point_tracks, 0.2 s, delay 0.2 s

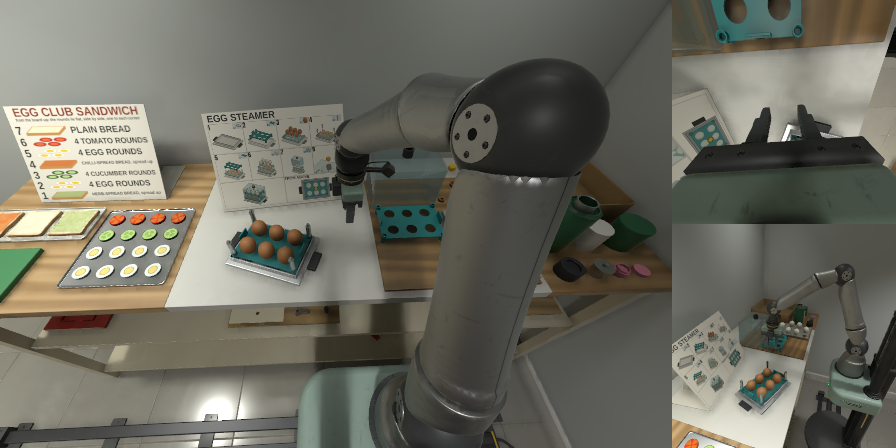R 35 -32 705, 0 65 76, 8 76 -65, 38. Base. Head -2 49. Camera 626, 0 -65 -76
0: (349.8, 176.9, 0.614)
1: (346.7, 203.8, 0.724)
2: (349.0, 219.3, 0.686)
base: (0.000, 0.000, 0.000)
head: (-0.042, 0.860)

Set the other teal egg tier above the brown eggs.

0: (388.6, 172.8, 0.629)
1: (379.5, 198.3, 0.743)
2: (384.1, 216.4, 0.698)
head: (-0.044, 0.860)
